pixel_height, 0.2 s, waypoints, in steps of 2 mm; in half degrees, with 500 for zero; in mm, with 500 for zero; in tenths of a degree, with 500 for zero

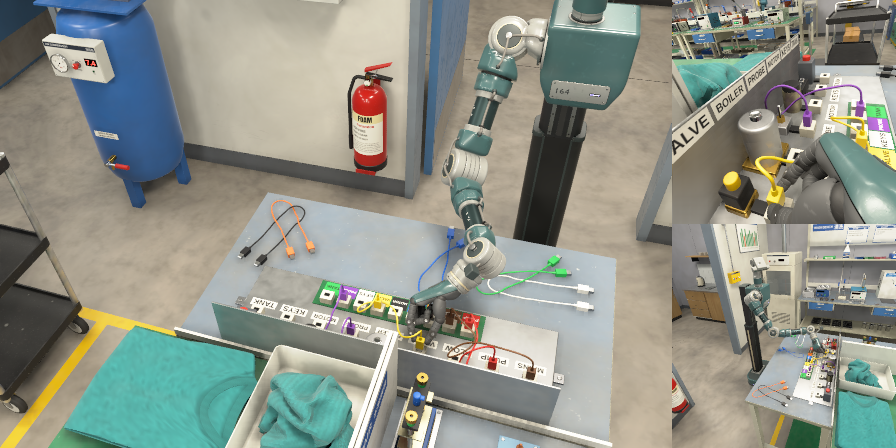R 130 1140 849, -19 73 -65, -96 1 29, 4, tips 15 35 124, 15 62 125, 7 45 63, -10 43 56, -22 41 51. Base. Camera 2003, -4 68 73, 100 5 0

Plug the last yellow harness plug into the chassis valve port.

R421337430502500500496t502514495i502485495m500500500r500500500l500500500 B500500500
